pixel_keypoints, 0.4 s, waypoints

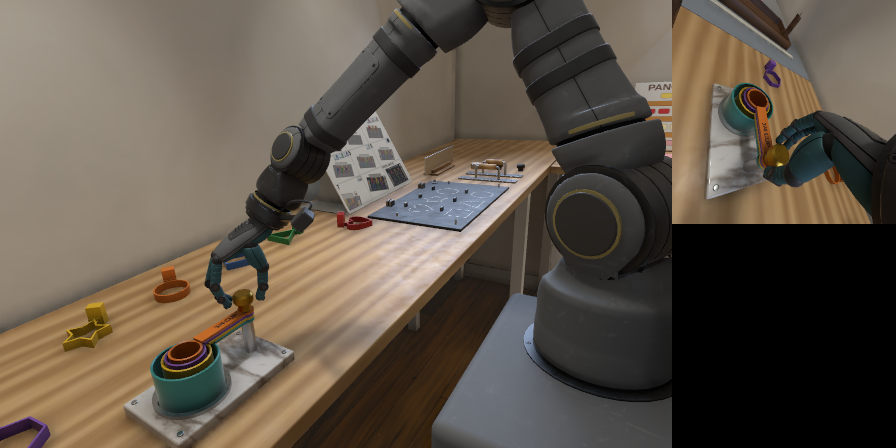R -133 103 611, 9 94 34, -98 14 -11, 33, tips 12 16 105, 20 62 105, 6 62 105. Base. Camera 1254, -7 -94 -33

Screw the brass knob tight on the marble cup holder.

R393485503417592528394616474t500500500i500500500m500500500 B500500500
